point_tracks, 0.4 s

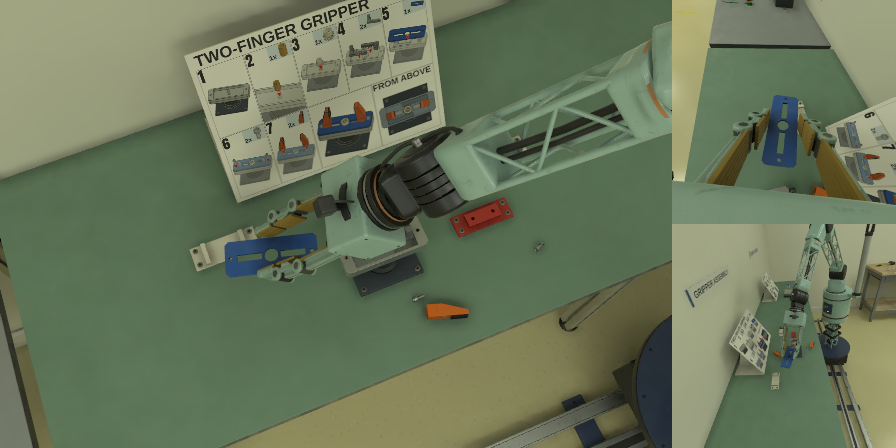R -98 41 1162, -67 31 67, -9 -94 33, 57. Base. Camera 1244, -1 -37 -93
0: (322.9, 225.6, 1.081)
1: (274.0, 272.3, 1.149)
2: (270.8, 225.9, 1.174)
base: (0.000, 0.000, 0.000)

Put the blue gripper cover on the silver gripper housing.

0: (391.3, 200.7, 1.096)
1: (343.1, 254.8, 1.157)
2: (331.2, 216.4, 1.180)
